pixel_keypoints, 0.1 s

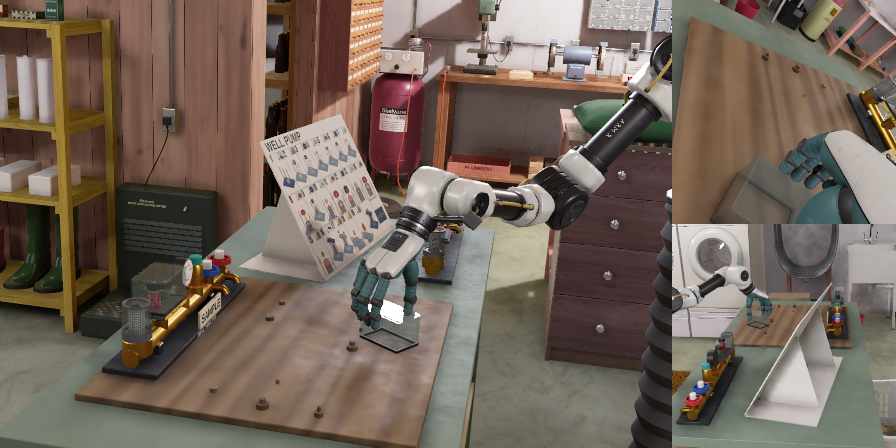R 91 150 1433, -4 96 28, -72 16 -67, 69, tips 15 5 125, 21 89 126, 4 89 125, -13 89 122, -27 90 109. Base. Camera 1482, 4 -96 -28

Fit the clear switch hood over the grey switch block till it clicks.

R558530500570624499536641501t500503500i500497500m500495500r500495500l500495500 B500500500
